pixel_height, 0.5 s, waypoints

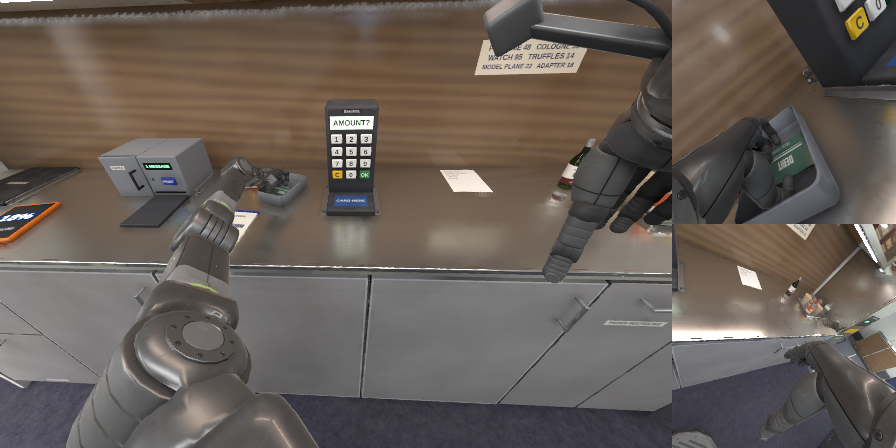R 227 164 189, 0 100 0, 74 0 67, 96, tips 15 -12 123, 21 106 124, 4 106 125, -13 107 122, -28 104 102. L -211 457 821, 14 94 31, -40 34 -85, 31, tips 15 -16 108, 16 -78 108, 6 -45 65, -10 -42 57, -22 -41 52. Camera 471, -2 60 80, 100 3 0

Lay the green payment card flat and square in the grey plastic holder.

R572237307 L281189022500500500503t499502502i499498503m500500500r500500500l501501501
